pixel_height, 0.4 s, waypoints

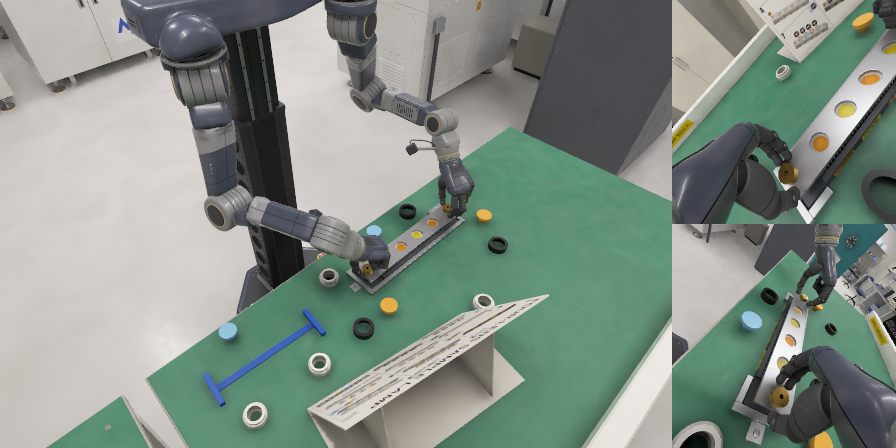R 52 857 673, 1 100 0, 81 0 59, 35, tips 15 22 124, 24 72 126, 6 72 126, -10 40 66, -21 39 59. L 288 858 884, 0 100 0, -38 0 92, 34, tips 15 -22 124, 24 -72 125, 6 -72 125, -10 -40 66, -22 -40 59. Base. Camera 906, -2 72 69, 100 3 0

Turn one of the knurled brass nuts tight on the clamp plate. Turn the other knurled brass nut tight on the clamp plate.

R366267049501446500501t500500501i500500500m500500500r500500500l500500500 L447206048500445500499t500500500r500500499l500500500 B500500500
